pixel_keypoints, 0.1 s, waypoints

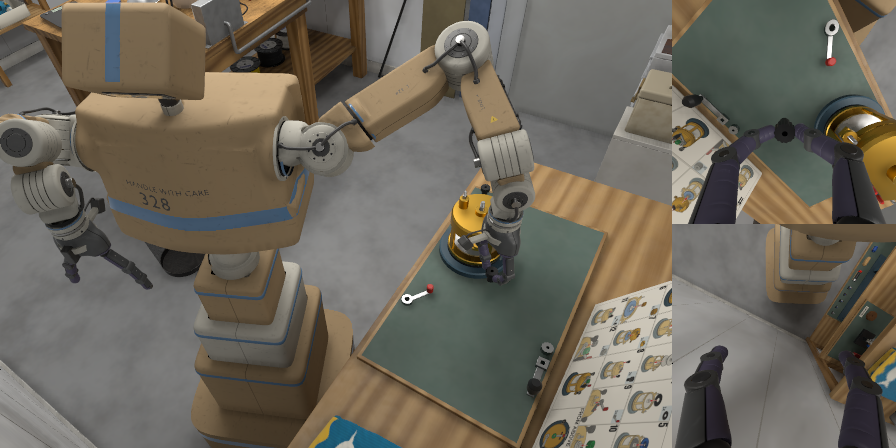R -422 105 921, 8 67 74, 98 6 -16, 126, tips 0 -74 146, 0 74 147. L 319 96 1006, 9 68 73, -36 -66 66, 19, tips 0 19 145, 0 -16 146. Base. Camera 999, -8 -67 -74

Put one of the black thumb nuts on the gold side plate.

R245520500240578500310587500 L657473520644530513653538526t500485494i500521491 B500500500
